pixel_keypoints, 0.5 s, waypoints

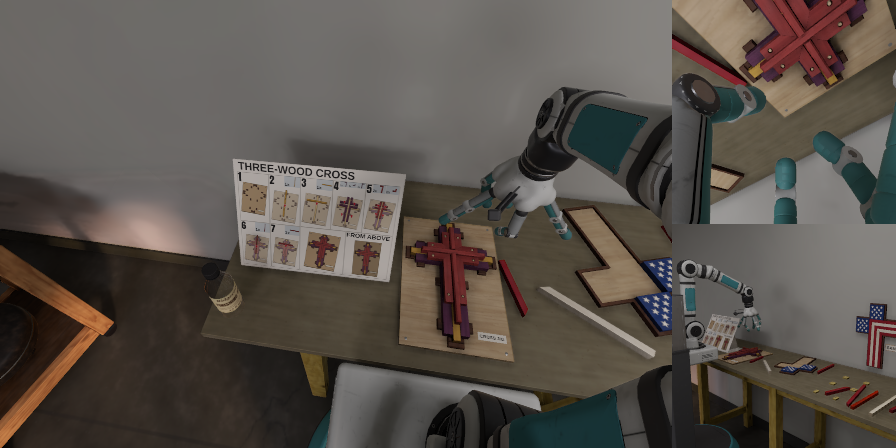R 327 -19 651, 5 48 88, 17 -87 46, 52, tips 0 -35 146, 111 -36 131, 20 24 147, -20 30 148, -112 -37 130. Base. Camera 705, 0 -61 -80

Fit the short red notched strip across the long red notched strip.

R722460453693511493694462461t500500500i503499498m499502500r500498498l499500500 B500500500
